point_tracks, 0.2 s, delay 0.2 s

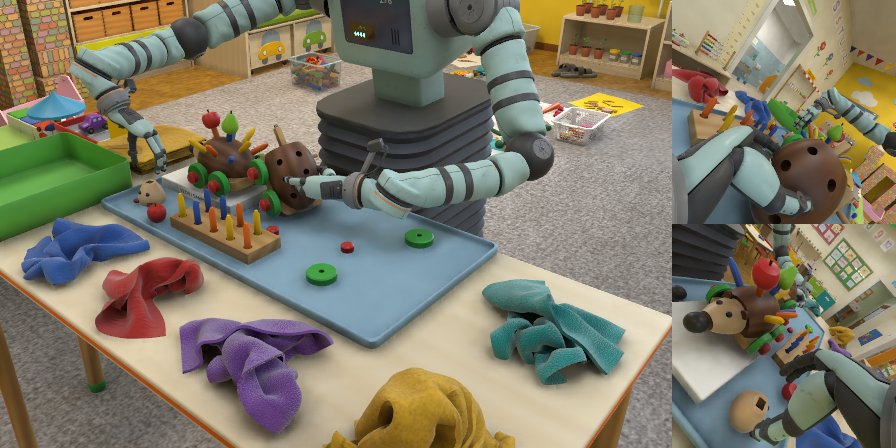R -374 -120 1329, 2 88 48, 81 27 -52, 62, tips 12 2 105, 20 77 106, 5 77 105. L -63 -95 1265, -43 -33 84, 90 -27 35, 35, tips 13 -6 105, 12 -68 105, 5 -38 52. Base. Camera 609, -1 -88 -47
0: (136.3, 103.6, 1.271)
1: (132.2, 157.6, 1.350)
2: (159.9, 166.7, 1.307)
3: (0.012, 0.002, 0.105)
4: (0.020, 0.077, 0.106)
5: (0.005, 0.077, 0.105)
10: (328.4, 191.1, 1.163)
11: (314.9, 169.2, 1.274)
12: (288.4, 176.2, 1.255)
13: (0.013, -0.006, 0.105)
14: (0.012, -0.068, 0.105)
15: (0.005, -0.038, 0.052)
base: (0.000, 0.000, 0.000)

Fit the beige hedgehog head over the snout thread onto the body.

0: (139.1, 123.4, 1.289)
1: (134.9, 175.5, 1.368)
2: (162.4, 185.1, 1.325)
3: (0.013, 0.002, 0.105)
10: (328.4, 191.0, 1.164)
11: (311.4, 169.7, 1.272)
12: (292.0, 174.8, 1.258)
13: (0.016, -0.037, 0.099)
14: (0.015, -0.043, 0.100)
15: (0.005, -0.037, 0.054)
